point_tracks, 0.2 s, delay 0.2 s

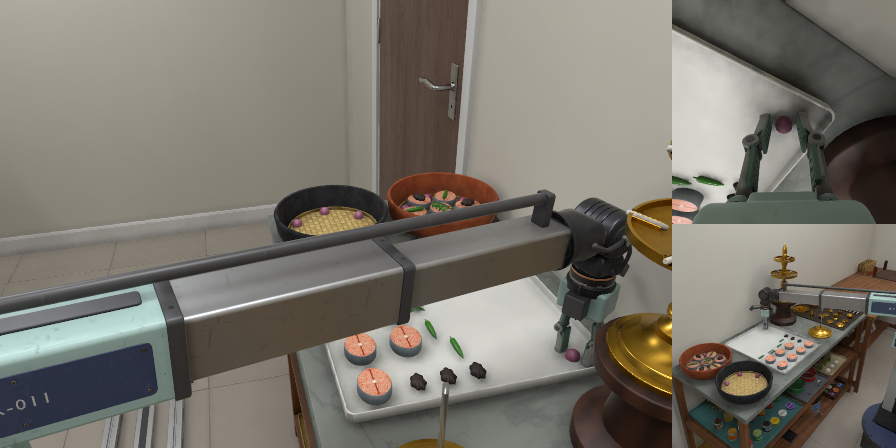R 392 204 901, 4 87 48, 67 34 -66, 33. Base. Camera 647, -3 -87 -48
0: (588.1, 287.9, 0.843)
1: (559.3, 340.1, 0.919)
2: (590.4, 356.0, 0.883)
base: (0.000, 0.000, 0.000)

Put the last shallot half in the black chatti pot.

0: (588.1, 287.8, 0.843)
1: (563.2, 342.0, 0.914)
2: (586.3, 353.8, 0.888)
